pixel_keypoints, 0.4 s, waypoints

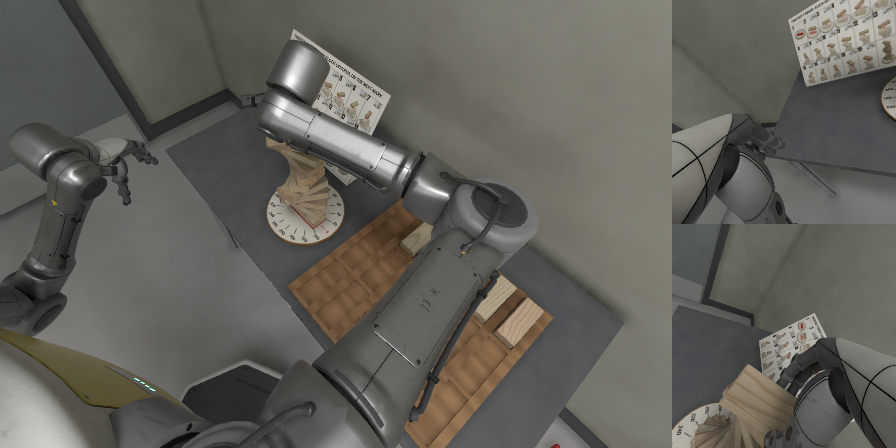R -90 -211 745, -1 51 86, -16 -85 51, 46, tips 13 18 134, 26 80 135, 7 80 136, -11 47 60. L -463 -105 805, 0 52 85, -11 85 -52, 104, tips 9 10 133, 25 -112 135, 6 -113 135, -11 -113 131. Base. Camera 1587, 1 -52 -86

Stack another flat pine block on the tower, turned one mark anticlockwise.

R452284503459374499456338505t499494500i500506500m500506500r500500500 L277377500294464500315403500 B500500500
